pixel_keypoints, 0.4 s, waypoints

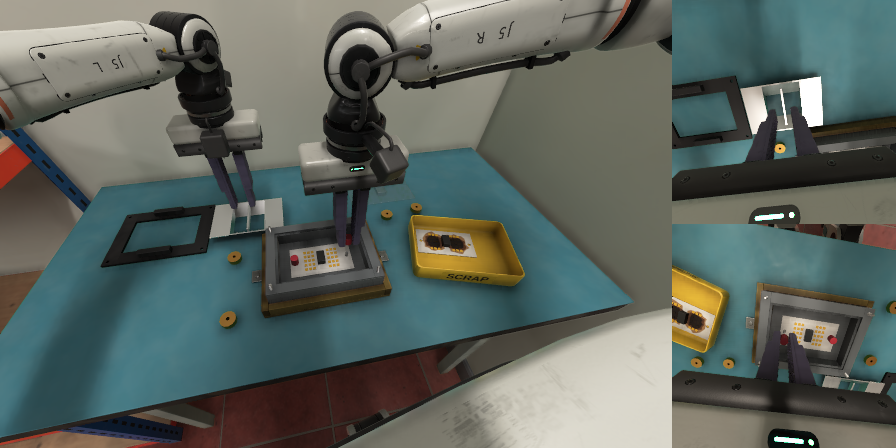R 20 21 427, 0 68 73, -98 14 -13, 13. L -186 -49 508, 0 68 73, 98 -13 12, 23. Base. Camera 406, 0 -68 -73

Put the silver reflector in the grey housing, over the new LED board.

R513452552516530540505532544 L392400542
